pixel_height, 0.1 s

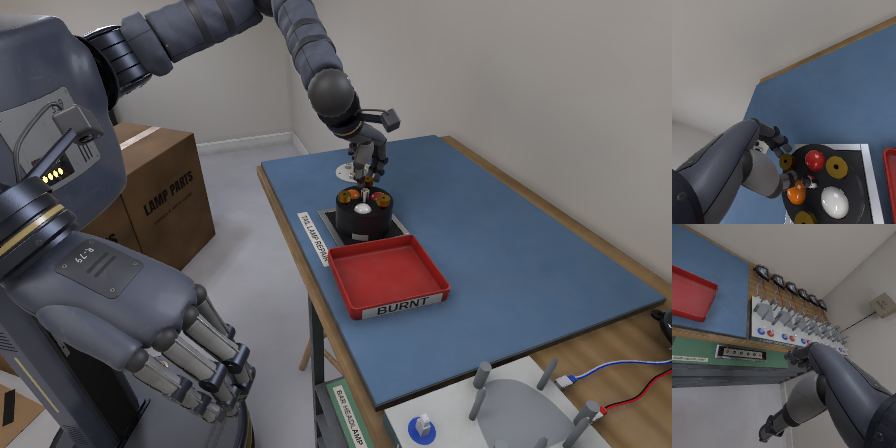R -132 289 195, 0 100 0, 98 0 -18, 96, tips 15 -12 123, 21 106 124, 4 106 125, -13 107 122, -28 104 102. L 67 392 690, -1 100 0, -60 -1 -80, 27, tips 14 -26 124, 24 -68 125, 6 -68 125, -10 -41 59, -22 -41 53. Base. Camera 497, 1 59 81, 100 -1 0

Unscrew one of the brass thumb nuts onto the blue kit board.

R175362208500500500500 L367178105500555500500t500500500i500500500m500500500r500501505l500501503 B500500500
